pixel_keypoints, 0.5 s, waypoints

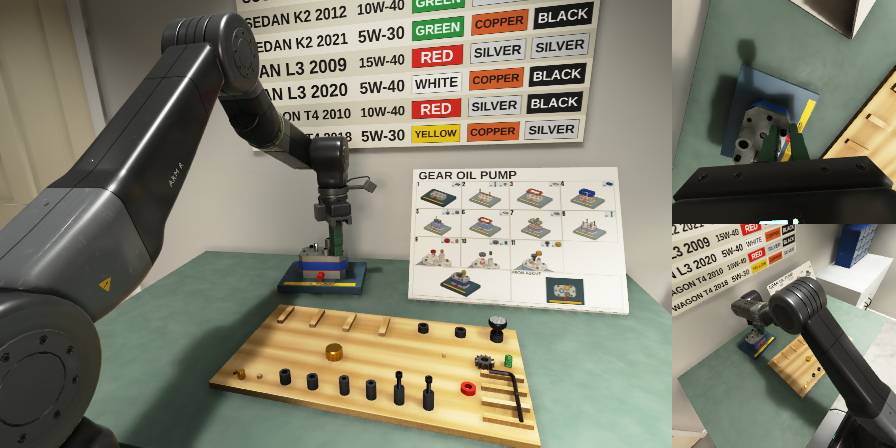R 1 60 918, 5 96 28, 29 25 -92, 15. Base. Camera 410, -5 -96 -28

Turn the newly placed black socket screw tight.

R497462501498534493501538508 B500500500
